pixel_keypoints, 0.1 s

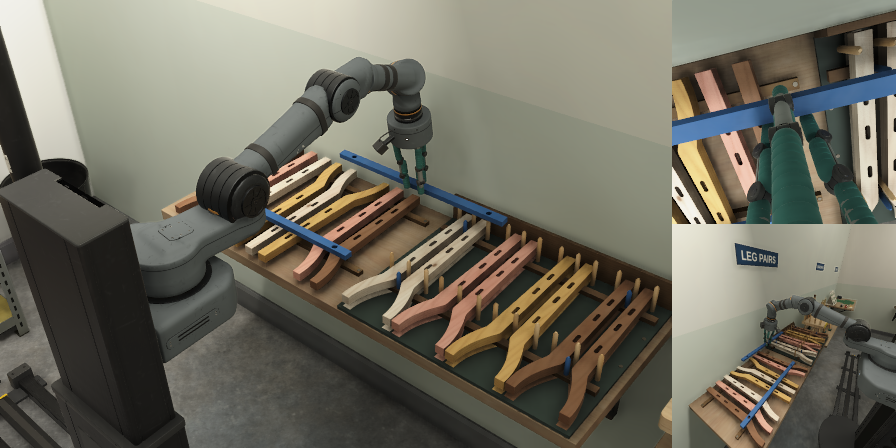R 194 -99 1940, 16 73 66, 97 2 -26, 33. Base. Camera 1159, -5 -82 -57

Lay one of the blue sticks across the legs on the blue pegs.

R574378499571437499588438500 B500441500
